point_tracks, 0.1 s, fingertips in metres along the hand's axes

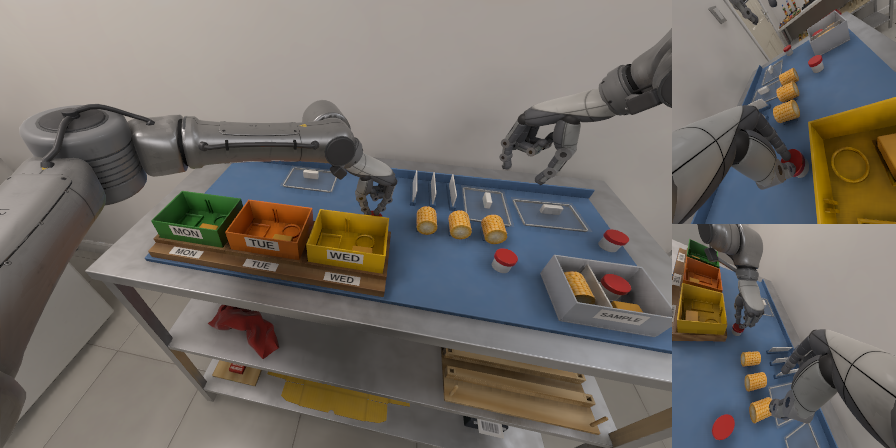R 334 -98 515, 0 74 67, -57 -55 61, 27, tips 14 21 134, 16 81 135, 7 47 80, -11 43 71. L 87 -31 672, -1 74 67, -97 14 -17, 0, tips 16 -38 134, 18 -59 134, 7 -47 79, -11 -43 71. Base. Head 0 42. Camera 488, 0 -74 -67
0: (558.1, 98.4, 0.434)
1: (536.4, 173.9, 0.501)
2: (510.8, 162.5, 0.529)
3 thumb: (0.014, 0.021, 0.134)
4 index: (0.016, 0.081, 0.135)
5 middle: (0.007, 0.047, 0.080)
6 ring: (-0.011, 0.043, 0.071)
10: (378.4, 164.2, 0.591)
11: (368.5, 210.1, 0.670)
12: (376.7, 209.0, 0.674)
13 thumb: (0.016, -0.038, 0.134)
14 index: (0.018, -0.059, 0.134)
15 middle: (0.007, -0.047, 0.079)
16 ring: (-0.011, -0.043, 0.071)
base: (0.000, 0.000, 0.000)
head: (-0.002, 0.732)

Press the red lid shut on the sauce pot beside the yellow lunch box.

0: (557.8, 98.6, 0.436)
1: (536.1, 173.8, 0.503)
2: (510.7, 162.4, 0.531)
3 thumb: (0.013, 0.020, 0.134)
10: (378.0, 169.2, 0.600)
11: (366.7, 214.4, 0.678)
12: (378.6, 212.6, 0.683)
13 thumb: (0.015, -0.032, 0.135)
14 index: (0.017, -0.069, 0.136)
15 middle: (0.007, -0.046, 0.080)
16 ring: (-0.011, -0.044, 0.072)
